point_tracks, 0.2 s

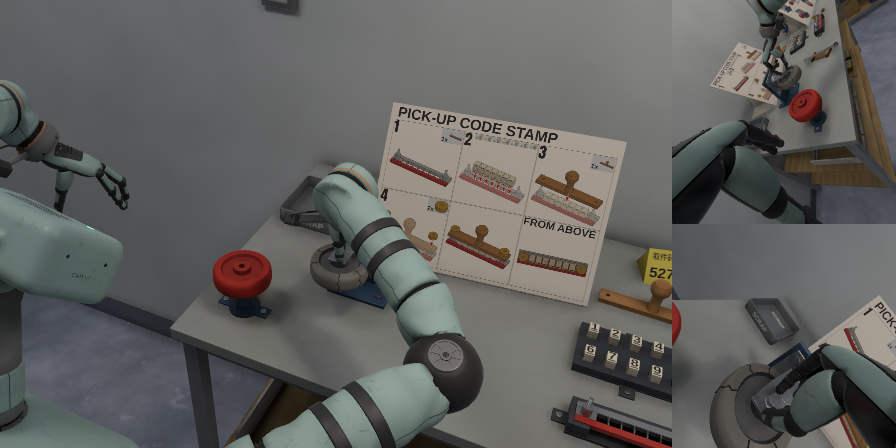R 9 44 1106, -4 80 59, 15 -58 80, 11, tips 13 23 105, 13 56 106, 5 37 62. L -391 -27 1060, -3 80 60, -96 14 -24, 81, tips 13 10 103, 18 -89 104, 3 -90 105. Base. Camera 1682, 3 -80 -60
0: (343.4, 189.2, 1.035)
1: (338.9, 255.1, 1.094)
2: (341.5, 243.8, 1.119)
3: (0.013, 0.023, 0.105)
4: (0.013, 0.056, 0.106)
5: (0.005, 0.037, 0.062)
10: (74.6, 139.7, 0.988)
11: (56.2, 210.0, 1.048)
12: (122.4, 201.6, 1.072)
13: (0.013, 0.010, 0.103)
14: (0.018, -0.089, 0.104)
15: (0.003, -0.090, 0.105)
base: (0.000, 0.000, 0.000)

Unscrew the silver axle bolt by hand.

0: (343.1, 189.2, 1.034)
1: (334.9, 253.7, 1.096)
2: (345.3, 244.4, 1.117)
4: (0.012, 0.055, 0.105)
10: (74.5, 139.8, 0.988)
11: (56.2, 210.0, 1.048)
12: (122.4, 201.7, 1.072)
